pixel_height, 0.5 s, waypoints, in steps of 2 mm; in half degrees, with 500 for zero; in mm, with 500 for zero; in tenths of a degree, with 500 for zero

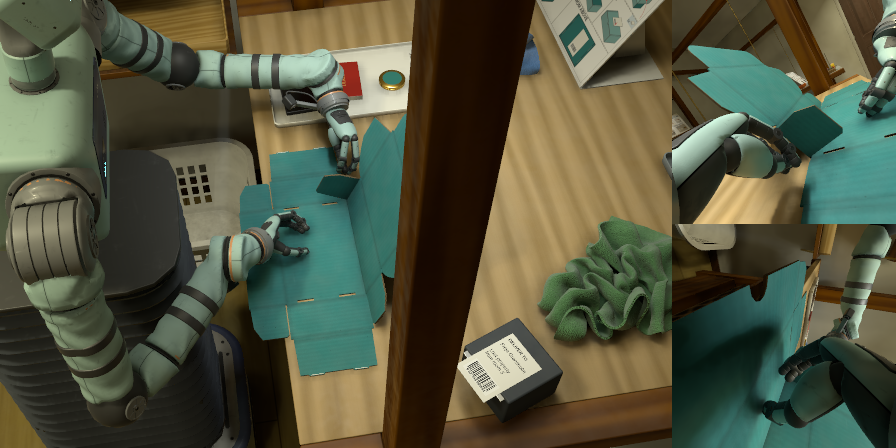R -79 1270 936, 76 64 13, -10 -8 99, 35, tips 11 20 104, 16 67 105, 3 67 105. L -2 1246 1096, -1 83 -56, -56 46 69, 0, tips 11 -46 102, 20 -38 101, 2 -45 106. Base. Camera 2082, -1 79 61, 100 1 0

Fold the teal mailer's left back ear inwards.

R303243403498500501511t502491500i502501500m500501500 L365183421488490518500t494504501i500501500m500500499 B500500500
